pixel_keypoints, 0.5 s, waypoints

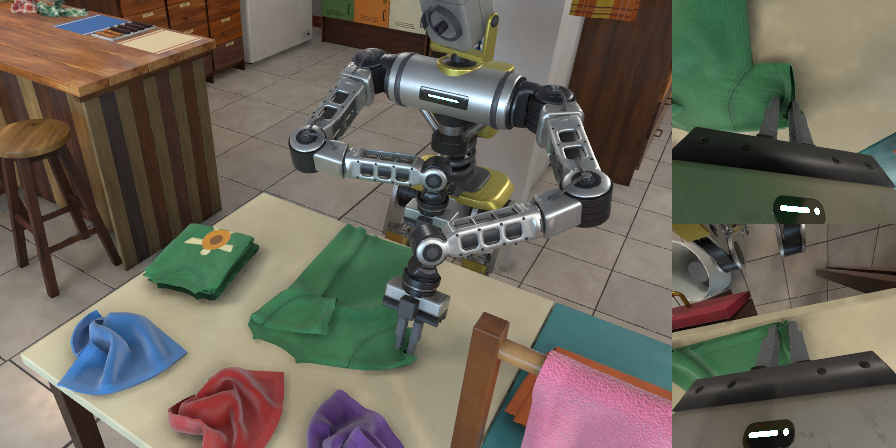R 210 66 1337, -1 83 56, 85 31 -44, 15. L 132 229 1093, -15 92 36, 84 31 -44, 14. Base. Camera 1659, 1 -83 -56

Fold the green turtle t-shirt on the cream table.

R591476504581539502590544505 L578596505571682507559674503 B500500500
